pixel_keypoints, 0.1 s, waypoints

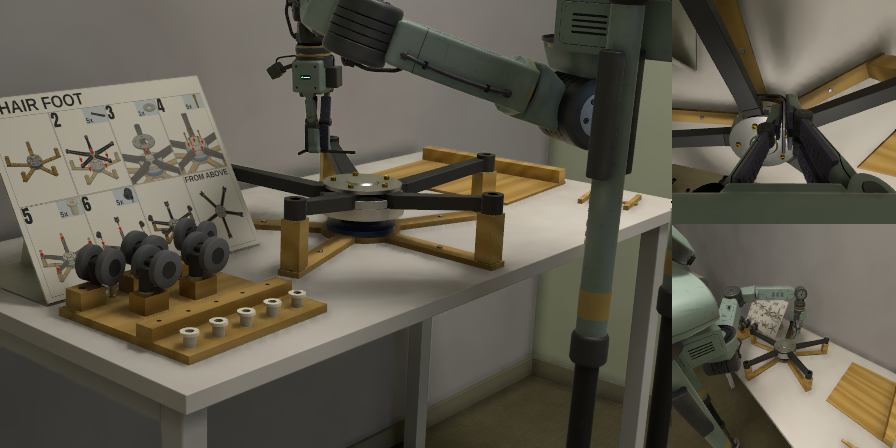R -36 -143 1929, 2 97 25, 33 -24 91, 5. Base. Camera 513, 3 -96 -26

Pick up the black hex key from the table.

R492291492491394492498392488 B500500500
